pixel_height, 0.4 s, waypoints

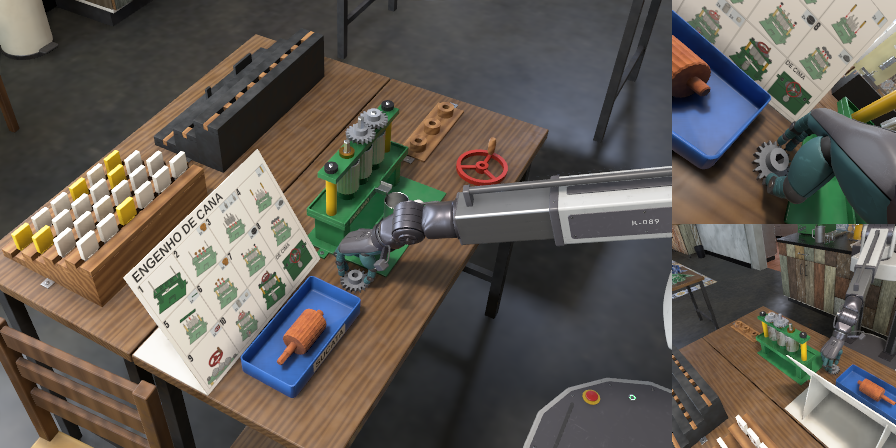R 37 1297 1152, 0 100 0, -86 0 51, 44, tips 15 18 122, 24 77 123, 6 77 123, -9 32 78, -18 32 70. Base. Camera 1324, 0 70 71, 100 0 0

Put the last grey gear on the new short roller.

R354273027500500500483t500507500i500486500m501491500r500500499l500500500 B500500500
